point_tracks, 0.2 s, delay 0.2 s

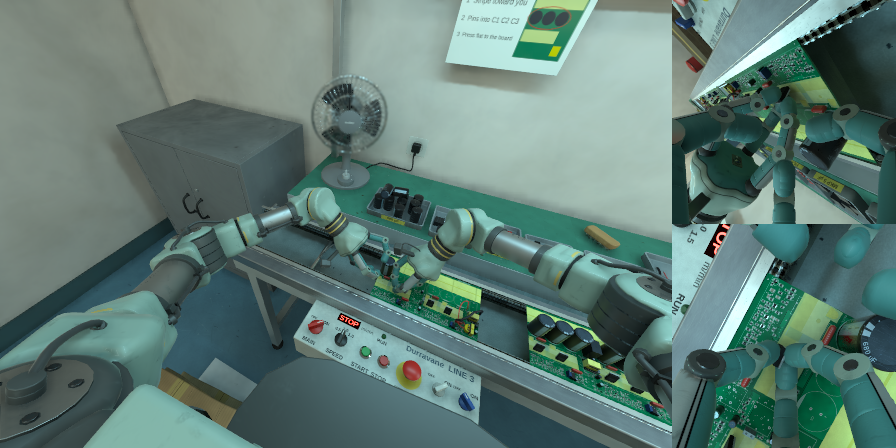R 166 166 680, -49 68 55, 41 -39 83, 2, tips 0 -12 145, 6 5 145, -5 5 145. L 113 118 669, 68 71 20, -53 29 79, 36, tips 0 26 133, 23 -13 133, -23 -13 133. Base. Head 22 42. Camera 670, 3 -73 -68
0: (427.7, 258.3, 0.613)
1: (396.0, 287.6, 0.670)
2: (397.7, 282.8, 0.689)
3: (0.000, -0.012, 0.145)
4: (0.006, 0.005, 0.145)
5: (-0.005, 0.005, 0.145)
10: (347.6, 236.1, 0.646)
11: (371.1, 269.4, 0.692)
12: (385.4, 266.2, 0.647)
13: (0.000, 0.026, 0.133)
14: (0.023, -0.013, 0.133)
15: (-0.023, -0.013, 0.133)
base: (0.000, 0.000, 0.000)
head: (0.385, 0.734)

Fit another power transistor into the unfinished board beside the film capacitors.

0: (427.0, 259.7, 0.614)
1: (395.6, 289.1, 0.671)
2: (397.5, 283.8, 0.691)
3: (0.000, -0.013, 0.145)
4: (0.008, 0.005, 0.145)
5: (-0.006, 0.006, 0.145)
10: (347.5, 236.1, 0.646)
11: (371.0, 269.4, 0.692)
12: (385.3, 266.2, 0.647)
14: (0.022, -0.013, 0.132)
15: (-0.022, -0.013, 0.132)
head: (0.384, 0.734)
